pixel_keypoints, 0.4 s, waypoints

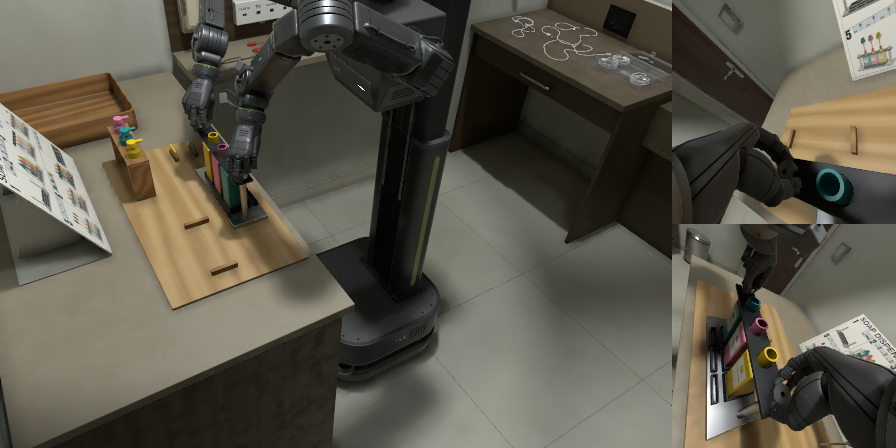R -326 -247 1381, -4 74 67, -30 63 -72, 17, tips 13 25 103, 22 53 105, 4 56 105, -8 34 54, -18 33 48. L -214 -113 1241, -4 75 66, 22 -64 73, 17, tips 15 -24 104, 20 -53 104, 7 -54 104, -8 -33 53, -18 -33 48. Base. Camera 1698, 4 -75 -66

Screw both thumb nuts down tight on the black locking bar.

R364287499373351492365354505t503517495i496490497m501488496r500500497l500500497 L401355499409422491401425507t497481494i499506499m498508498r500500497l500499497 B500500500
